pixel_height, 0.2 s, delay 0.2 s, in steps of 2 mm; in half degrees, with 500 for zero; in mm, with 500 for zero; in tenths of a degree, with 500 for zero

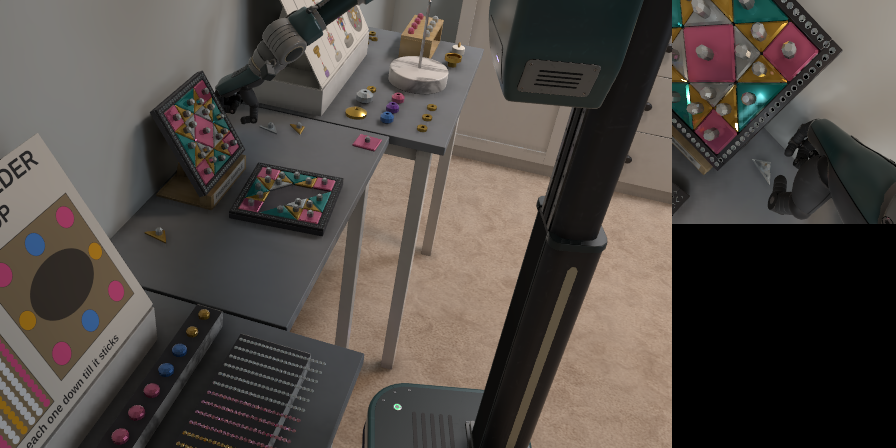R -166 778 1395, 0 100 -1, -100 0 7, 17, tips 17 24 107, 17 67 108, 6 43 74, -10 40 66, -21 39 59. Base. Camera 1640, 5 60 80, 100 -8 0

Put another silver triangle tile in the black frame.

R229130421501504506497t500502500i500499499m500500500r500500500l500500500 B500500500
